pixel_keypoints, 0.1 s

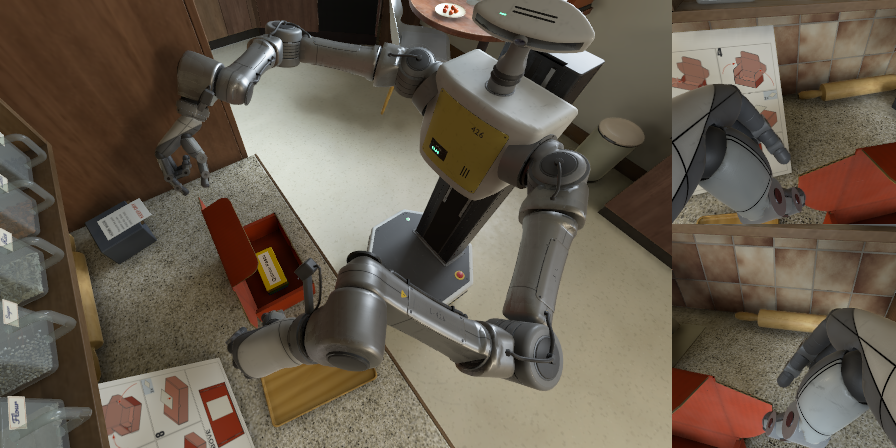R -321 -88 679, 25 86 45, -90 38 -23, 16, tips 15 28 134, 17 73 136, 7 47 80, -11 43 71. L -141 175 519, -32 4 95, 82 -48 30, 15, tips 15 -28 134, 16 -72 135, 7 -47 80, -10 -43 71. Base. Camera 1647, 0 -52 -85

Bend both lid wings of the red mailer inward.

R331363500366438500350446500t500500500i500500500m500500500r500500500 L422686501t500500500i500500500m500500499r500500500 B500500500
